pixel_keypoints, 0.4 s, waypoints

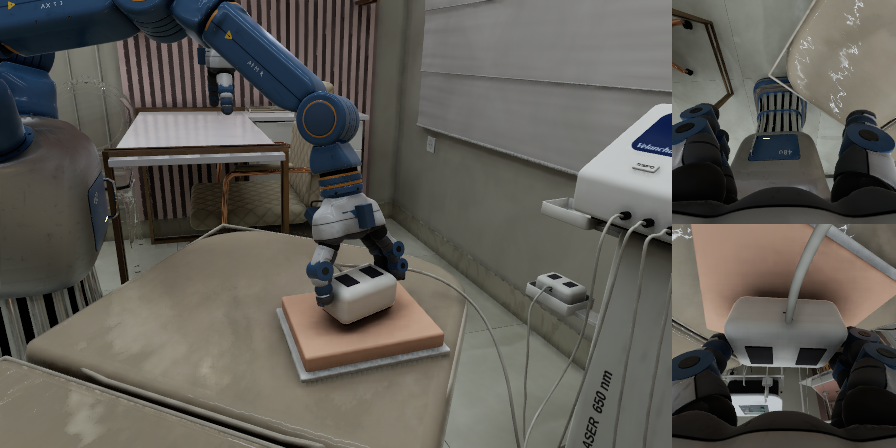R 31 73 642, 19 98 11, 79 -22 57, 96, tips 0 -59 117, 15 59 118, -16 59 118. L -230 -253 947, -3 94 34, 30 33 -89, 115, tips 0 72 116, 15 -71 117, -15 -71 117. Camera 1061, 3 -94 -34

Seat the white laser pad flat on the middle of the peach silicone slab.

R505460504492602511547571498t500511501i500490501m500490501
